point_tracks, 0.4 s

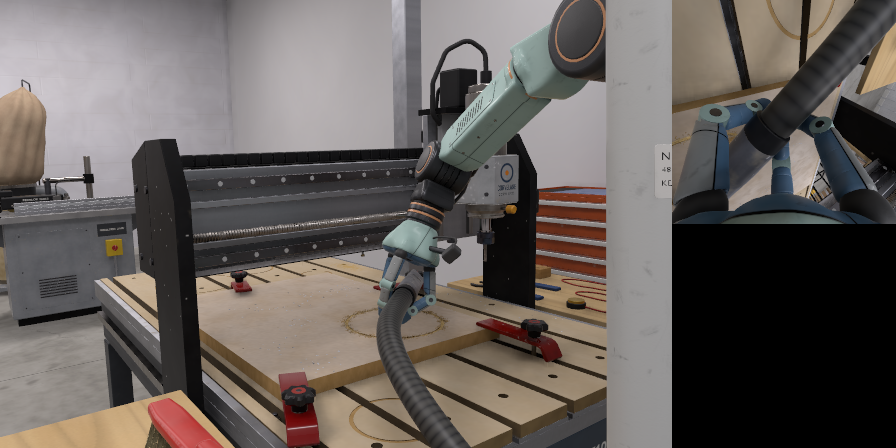R 83 139 891, -38 92 -11, -92 -38 -3, 11, tips 0 -24 144, -3 4 144, 7 -9 138. Camera 359, -3 -99 -13
0: (413.9, 241.0, 0.904)
1: (395.5, 313.9, 0.891)
2: (377.8, 306.6, 0.890)
3: (0.000, -0.024, 0.144)
4: (-0.003, 0.004, 0.144)
5: (0.007, -0.009, 0.138)

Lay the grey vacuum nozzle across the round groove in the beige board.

0: (398.4, 256.3, 0.968)
1: (382.0, 325.0, 0.953)
2: (362.8, 316.9, 0.960)
3: (0.000, -0.018, 0.142)
4: (-0.013, -0.008, 0.136)
5: (0.012, -0.007, 0.136)
